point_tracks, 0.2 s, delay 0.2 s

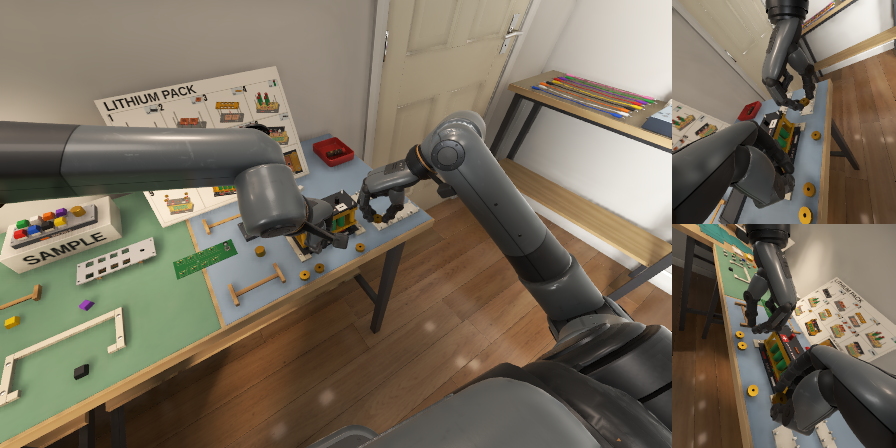R 90 -18 585, -1 68 73, -96 -21 18, 13, tips 17 31 123, 25 61 124, 6 59 125, -13 42 57. L -34 40 535, -1 69 73, -30 69 -66, 0, tips 17 -38 122, 24 -53 124, 6 -56 123, -13 -41 58. Base. Camera 504, 0 -69 -73
0: (385.0, 168.3, 0.497)
1: (384.6, 216.1, 0.582)
2: (369.6, 213.1, 0.588)
3: (0.017, 0.031, 0.123)
4: (0.025, 0.061, 0.124)
5: (0.006, 0.059, 0.125)
6: (-0.013, 0.042, 0.057)
10: (315.5, 197.5, 0.447)
11: (316.2, 247.3, 0.528)
12: (319.7, 239.7, 0.541)
13: (0.017, -0.038, 0.122)
14: (0.024, -0.053, 0.124)
15: (0.006, -0.056, 0.123)
16: (-0.013, -0.041, 0.058)
base: (0.000, 0.000, 0.000)

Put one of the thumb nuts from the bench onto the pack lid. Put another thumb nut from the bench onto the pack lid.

0: (384.4, 164.2, 0.493)
1: (381.1, 212.5, 0.578)
2: (371.8, 210.6, 0.582)
3: (0.018, 0.040, 0.121)
4: (0.024, 0.056, 0.123)
5: (0.006, 0.054, 0.123)
6: (-0.013, 0.043, 0.056)
10: (314.4, 193.0, 0.443)
11: (315.3, 244.0, 0.524)
12: (318.8, 236.5, 0.537)
13: (0.017, -0.042, 0.124)
14: (0.024, -0.051, 0.125)
15: (0.006, -0.051, 0.125)
16: (-0.013, -0.040, 0.067)
